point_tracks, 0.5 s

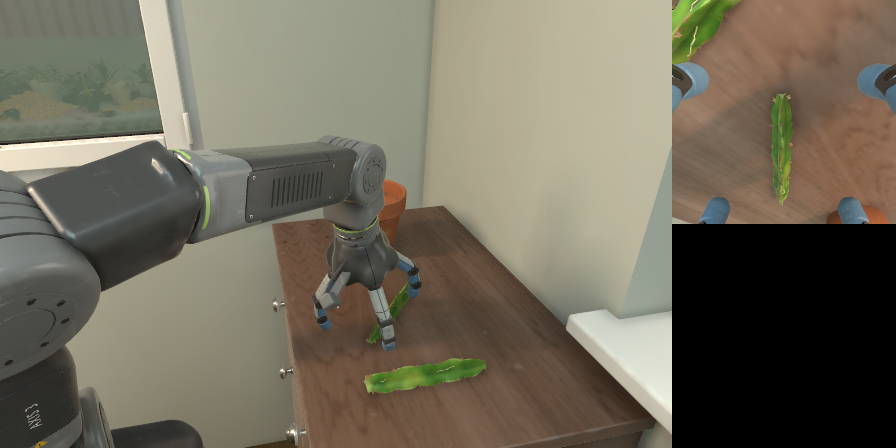R 51 125 709, 15 76 64, -31 -57 76, 127, tips 0 -72 147, 71 0 147, 0 71 147, -71 0 147. Camera 500, -2 -90 -44
0: (359.2, 247.9, 0.633)
1: (387.5, 341.5, 0.653)
2: (352.4, 273.1, 0.765)
3: (0.000, -0.072, 0.147)
4: (0.071, 0.000, 0.147)
5: (0.000, 0.071, 0.147)
6: (-0.071, 0.000, 0.147)

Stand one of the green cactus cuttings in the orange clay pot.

0: (366.5, 252.6, 0.653)
1: (389.5, 335.2, 0.685)
2: (361.9, 282.5, 0.773)
3: (0.000, -0.059, 0.147)
4: (0.050, 0.000, 0.147)
5: (0.000, 0.050, 0.147)
6: (-0.050, 0.000, 0.147)
